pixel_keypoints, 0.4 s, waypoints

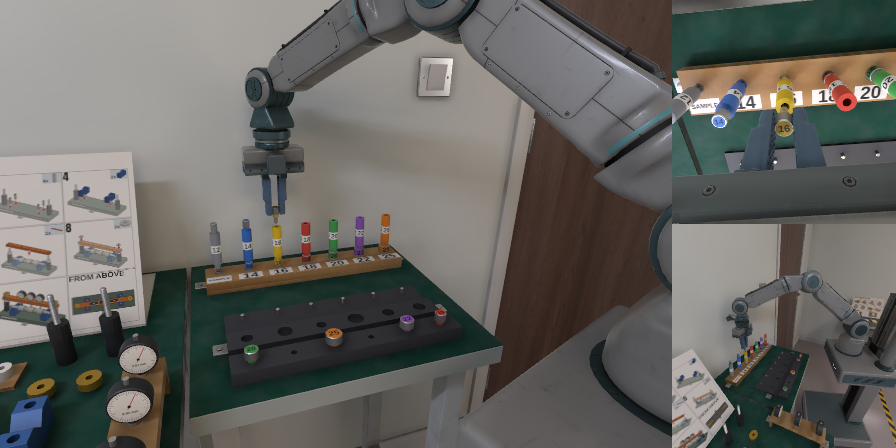R -120 -32 790, -1 94 35, 95 -10 30, 14. Base. Camera 392, 1 -94 -35

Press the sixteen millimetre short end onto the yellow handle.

R437386500434478503444477498 B500500500
